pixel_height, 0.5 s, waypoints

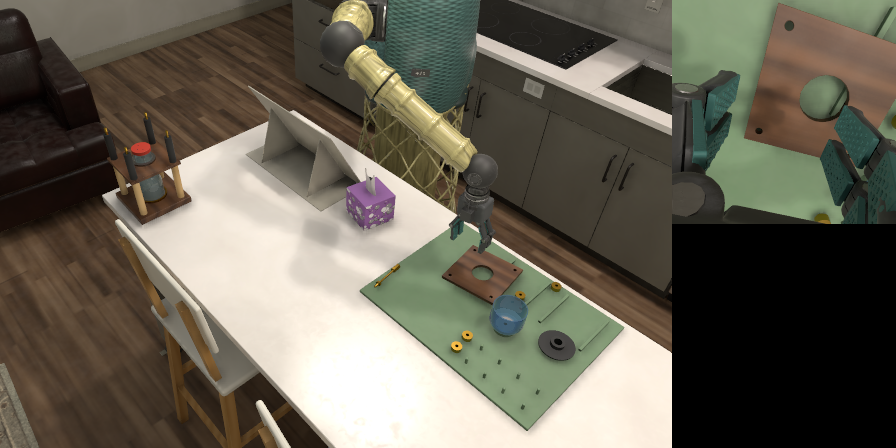R 384 1126 1174, 5 100 -3, 75 -6 -66, 76. Base. Camera 1250, 0 67 74, 100 -1 0

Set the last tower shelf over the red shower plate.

R465261030499501500500 B500500500
